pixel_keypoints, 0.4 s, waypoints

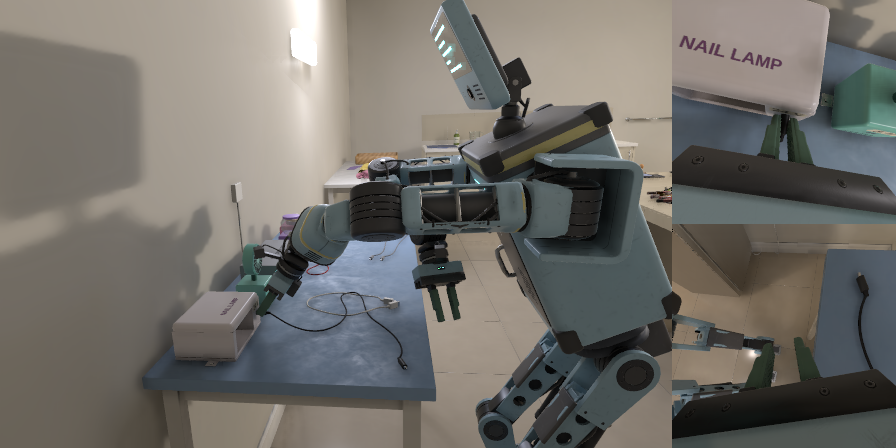R 258 210 1037, 16 93 -34, -97 9 -21, 28. L -181 211 1118, -53 80 28, 13 -25 96, 11. Base. Camera 519, -4 -97 -24

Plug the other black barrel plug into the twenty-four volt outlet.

R581567473 L451569500430618508424631492 B500500500
